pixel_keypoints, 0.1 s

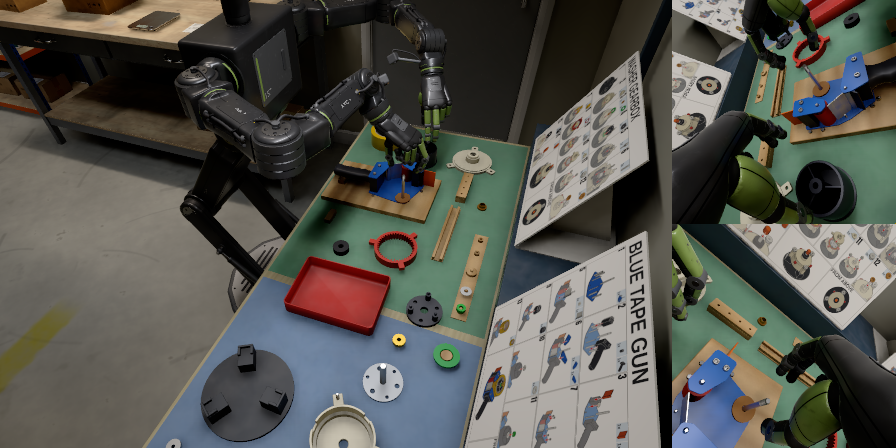R 169 -148 1087, 6 73 68, 91 23 -33, 50, tips 15 14 125, 24 79 126, 6 79 126, -10 41 66, -22 39 59. L 253 -266 1216, 8 74 67, -4 -67 74, 82, tips 15 -2 126, 24 -100 126, 6 -97 126, -10 -40 63, -21 -39 56. Base. Camera 799, -7 -71 -70

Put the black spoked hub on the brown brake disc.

R569345499552404500582413498t500500500i500501500l500500500 L591308521582351522592382521t500508498i500499499m500498499r500500502l500500502 B500500500
